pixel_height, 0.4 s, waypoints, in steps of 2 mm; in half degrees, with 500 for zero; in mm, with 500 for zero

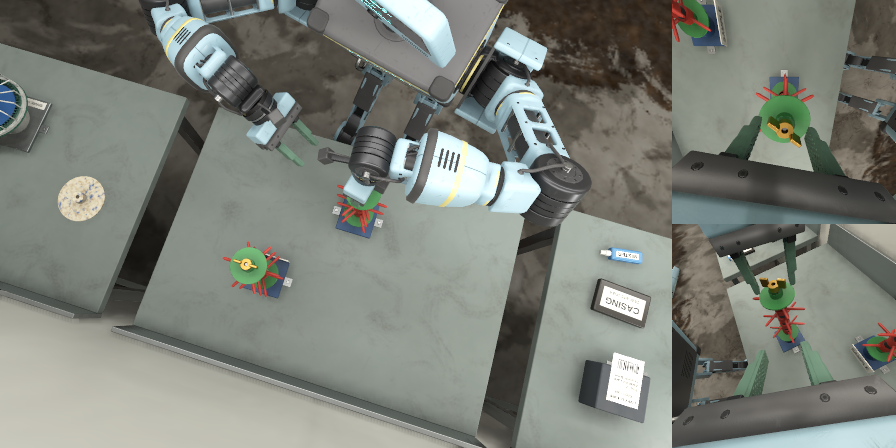R -65 865 342, 60 71 -37, -53 0 -85, 46. L 63 879 262, 0 100 0, 50 0 87, 61. Camera 1960, 0 98 20, 100 0 0

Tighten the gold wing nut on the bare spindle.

R304150548 L363188540500451500457
